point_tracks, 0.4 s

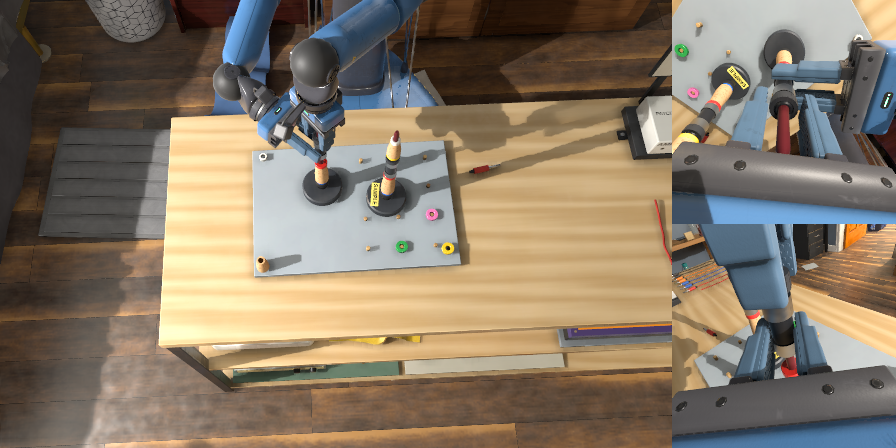R -31 -146 1243, 79 61 -7, -60 74 -30, 23. L -32 -167 1190, 1 37 93, -65 -70 29, 33. Base. Camera 1290, 0 -37 -93
0: (271.5, 111.9, 1.251)
1: (325.8, 140.8, 1.249)
2: (312.3, 156.4, 1.236)
10: (315.8, 98.7, 1.078)
11: (308.9, 124.9, 1.197)
12: (327.2, 143.7, 1.182)
base: (0.000, 0.000, 0.000)

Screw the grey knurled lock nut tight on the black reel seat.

0: (271.5, 111.9, 1.251)
1: (322.2, 145.0, 1.246)
2: (316.0, 152.2, 1.240)
10: (315.8, 99.1, 1.079)
11: (314.5, 130.9, 1.193)
12: (321.7, 137.9, 1.187)
